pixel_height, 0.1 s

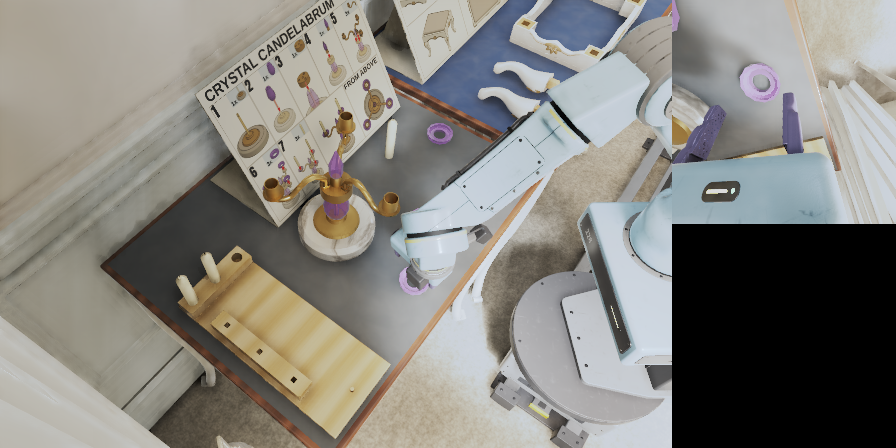R 157 811 415, 13 99 11, 64 0 -77, 72. Camera 878, -1 84 55, 100 1 0

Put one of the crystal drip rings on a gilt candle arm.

R428284046
